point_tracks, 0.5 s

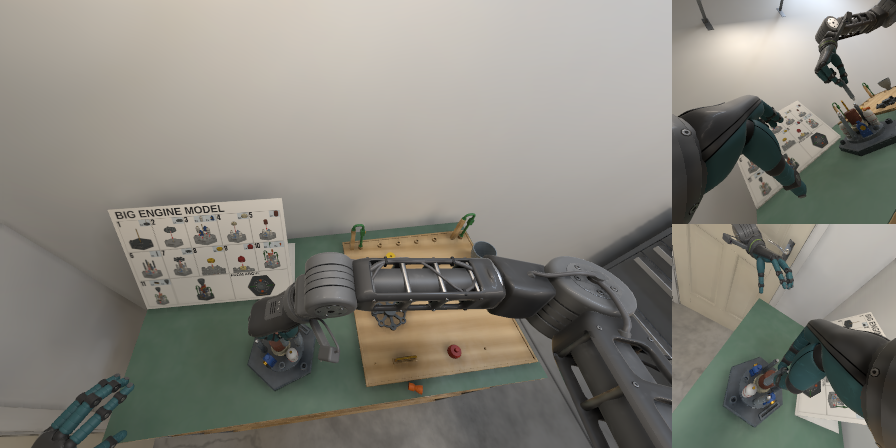R -112 221 494, 0 62 78, -100 2 -1, 3, tips 15 32 124, 16 54 126, 7 44 64, -10 43 56. L -390 344 457, 34 -13 93, -27 93 23, 96, tips 15 12 123, 21 -106 124, 4 -106 125, -13 -107 122. Base. Camera 722, 0 -62 -78
0: (264.5, 314.8, 0.400)
1: (284.0, 335.1, 0.494)
2: (272.4, 335.4, 0.494)
3: (0.015, 0.032, 0.124)
4: (0.016, 0.054, 0.126)
5: (0.007, 0.044, 0.064)
6: (-0.010, 0.043, 0.056)
10: (21.3, 485.4, 0.345)
11: (118.3, 436.0, 0.470)
12: (122.9, 387.6, 0.443)
13: (0.015, 0.012, 0.123)
14: (0.021, -0.106, 0.124)
15: (0.004, -0.106, 0.125)
16: (-0.013, -0.107, 0.122)
base: (0.000, 0.000, 0.000)

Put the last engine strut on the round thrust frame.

0: (260.5, 342.7, 0.442)
1: (278.7, 355.9, 0.537)
2: (269.0, 357.1, 0.536)
3: (0.016, 0.042, 0.121)
4: (0.018, 0.042, 0.121)
5: (0.007, 0.044, 0.063)
10: (21.2, 485.4, 0.345)
11: (118.2, 436.0, 0.470)
12: (122.9, 387.6, 0.443)
